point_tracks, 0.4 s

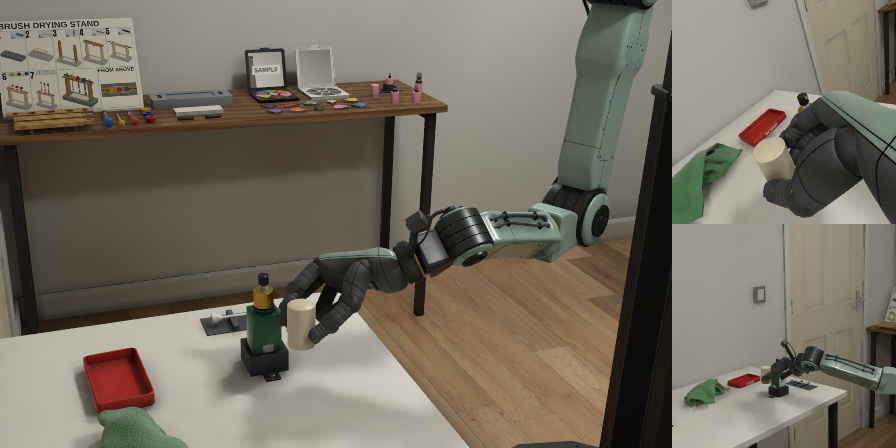R -45 143 1198, -57 74 -37, -74 -26 61, 31, tips 21 30 148, 29 81 150, 7 79 150, -14 51 67. Camera 685, 2 -93 -37
0: (350.8, 260.1, 1.243)
1: (316.7, 330.3, 1.183)
2: (290.5, 318.2, 1.214)
3: (0.021, 0.030, 0.148)
4: (0.029, 0.081, 0.150)
5: (0.007, 0.079, 0.150)
6: (-0.014, 0.051, 0.067)

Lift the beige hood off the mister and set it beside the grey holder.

0: (360.2, 309.2, 1.251)
1: (319.2, 378.2, 1.199)
2: (301.7, 368.2, 1.224)
3: (0.025, 0.072, 0.131)
4: (0.027, 0.057, 0.142)
5: (0.007, 0.059, 0.141)
6: (-0.013, 0.051, 0.067)
